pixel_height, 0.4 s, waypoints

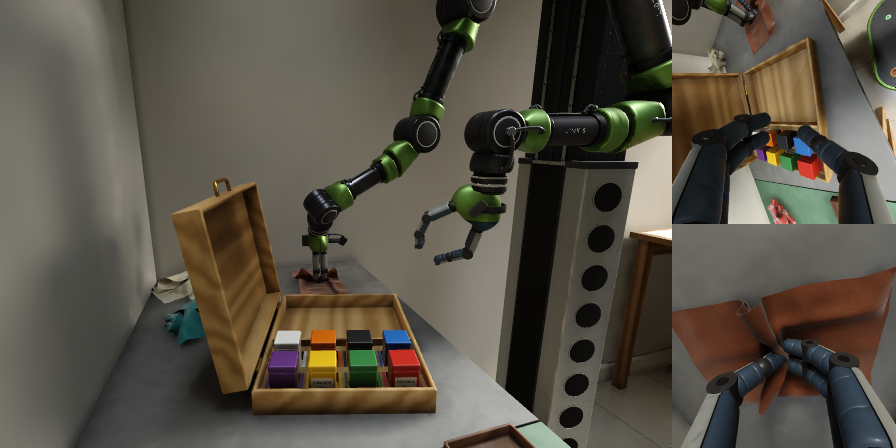R -53 384 982, -1 100 0, 19 0 -98, 0, tips 0 -6 142, 12 7 144, -12 7 144. L 183 197 653, -61 76 23, 72 65 -25, 30, tips 0 24 145, 12 -23 146, -12 -23 147. Base. Camera 399, 0 22 98, 100 0 0

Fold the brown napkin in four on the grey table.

R318270038500500500500t500509496i500494498m500494498 L430248202500500500501t500500500i500500500m500500500 B500500500
